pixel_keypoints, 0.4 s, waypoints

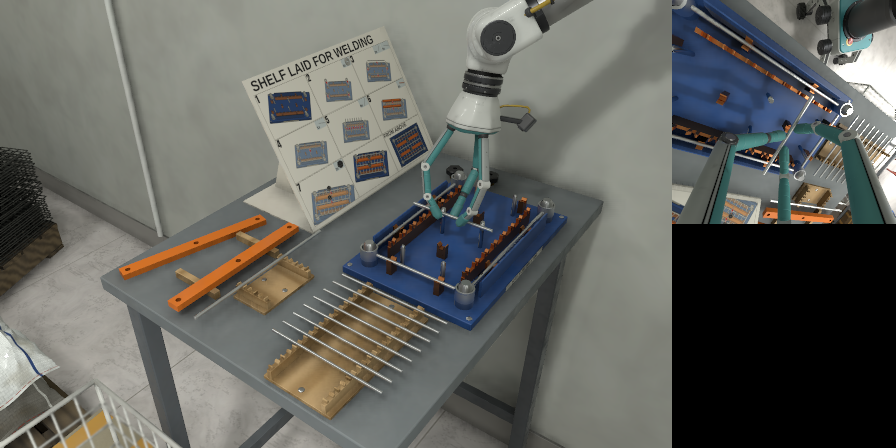R 196 -16 1027, -14 92 35, -61 20 -77, 20, tips 0 -4 198, 20 12 200, -20 12 200. Base. Camera 640, -3 -84 -55

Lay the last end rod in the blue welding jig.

R675334604660431586655432598t500504498i498497499m502497499 B500500500
